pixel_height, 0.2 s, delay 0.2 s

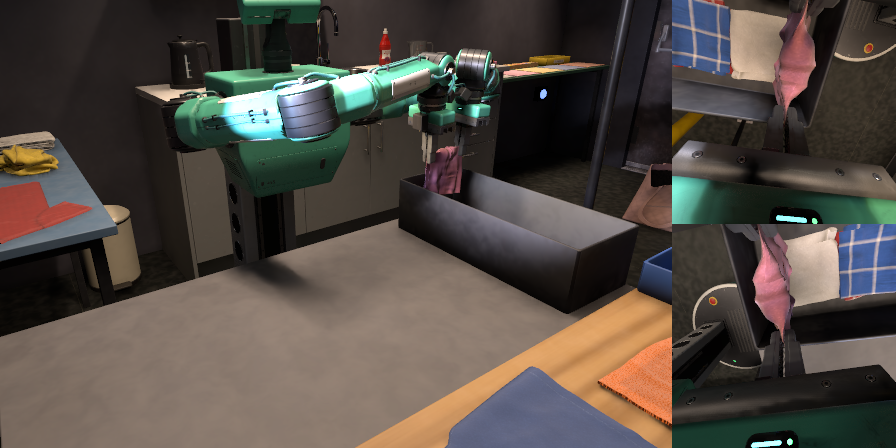R 221 336 1178, 2 100 8, 56 5 -83, 4. L 311 336 1240, -7 100 0, -55 -4 83, 3. Base. Camera 534, -1 40 92, 100 2 0

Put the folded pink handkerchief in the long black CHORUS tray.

R425172156507500505502 L456164156508501505502 B500500500
